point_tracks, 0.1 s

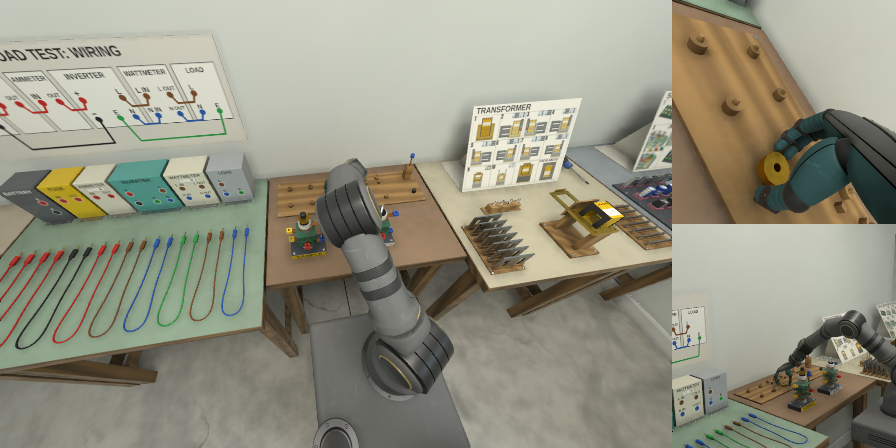R -13 -98 834, 0 62 79, -48 -69 54, 41, tips 13 13 104, 20 66 106, 5 66 105. Base. Head -10 52. Camera 613, 0 -61 -79
0: (331.2, 170.9, 0.739)
1: (335.6, 201.9, 0.818)
2: (327.8, 191.7, 0.850)
3: (0.013, 0.013, 0.104)
4: (0.020, 0.066, 0.106)
5: (0.005, 0.066, 0.105)
base: (0.000, 0.000, 0.000)
head: (-0.173, 0.909)

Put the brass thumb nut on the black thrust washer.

0: (331.2, 170.9, 0.739)
1: (334.1, 200.0, 0.824)
2: (329.2, 193.5, 0.844)
3: (0.013, 0.025, 0.104)
4: (0.020, 0.054, 0.106)
5: (0.005, 0.054, 0.105)
